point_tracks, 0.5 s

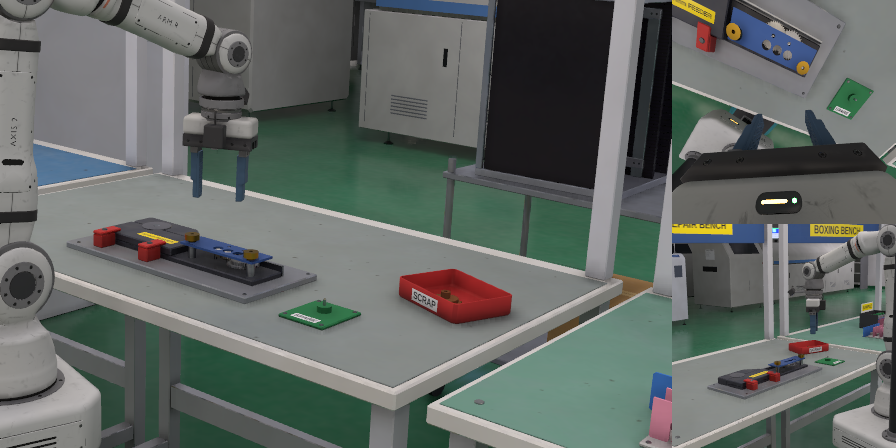R -188 -52 1796, -6 97 25, 98 10 -15, 60. Camera 592, 5 -97 -25
0: (220.2, 116.2, 1.766)
1: (193.7, 188.1, 1.801)
2: (241.9, 192.7, 1.790)

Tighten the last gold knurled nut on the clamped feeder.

done
